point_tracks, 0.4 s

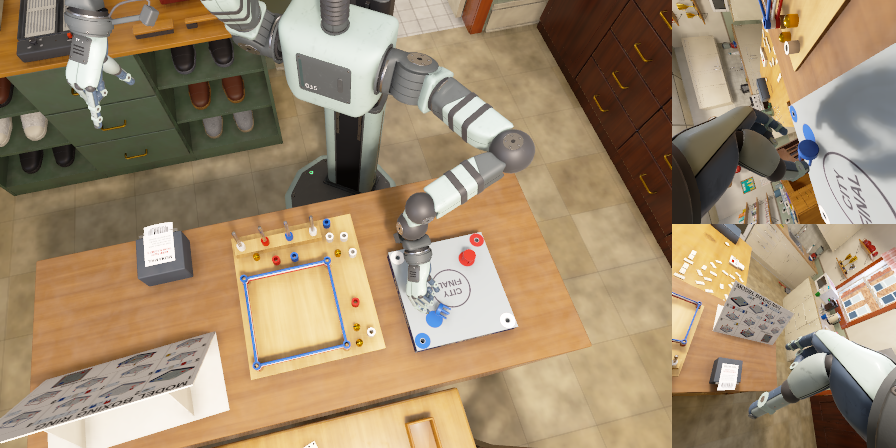R -382 -211 755, 1 40 92, -38 85 -37, 61, tips 13 -11 103, 13 89 104, 5 36 63, -8 34 55. L 230 184 1067, 63 59 50, 48 -80 35, 31, tips 13 -9 104, 13 -69 105, 5 -37 62, -8 -34 55. Base. Camera 1137, -1 -40 -92
0: (73.7, 46.7, 0.645)
1: (125.6, 83.1, 0.770)
2: (99.0, 118.2, 0.741)
3: (0.013, -0.011, 0.103)
4: (0.013, 0.089, 0.104)
5: (0.005, 0.036, 0.063)
6: (-0.008, 0.034, 0.055)
10: (402.5, 272.1, 1.007)
11: (434.1, 289.7, 1.076)
12: (425.6, 307.8, 1.058)
13: (0.013, -0.009, 0.104)
14: (0.013, -0.069, 0.105)
15: (0.005, -0.037, 0.062)
16: (-0.008, -0.034, 0.055)
base: (0.000, 0.000, 0.000)

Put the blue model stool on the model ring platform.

0: (73.8, 46.8, 0.645)
1: (125.7, 83.1, 0.770)
2: (98.9, 118.4, 0.740)
3: (0.013, -0.010, 0.103)
5: (0.005, 0.037, 0.063)
6: (-0.008, 0.033, 0.056)
10: (406.9, 275.9, 1.015)
11: (437.5, 293.6, 1.084)
12: (428.7, 311.4, 1.067)
14: (0.012, -0.068, 0.105)
16: (-0.008, -0.034, 0.054)
